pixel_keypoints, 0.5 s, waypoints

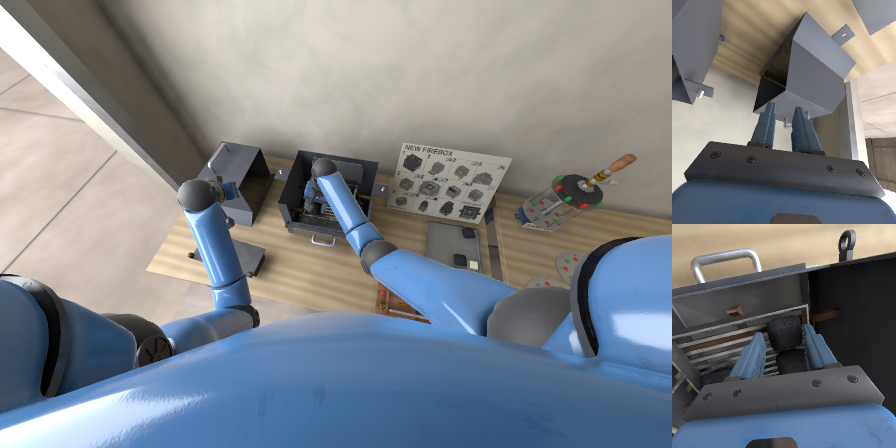R -82 -68 886, -20 43 88, -96 -27 -9, 54. L -347 -105 727, -15 -18 97, -97 20 -11, 26. Base. Camera 905, 0 -48 -88

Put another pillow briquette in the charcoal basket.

R502413388504448410484433409 L379453499 B500500500
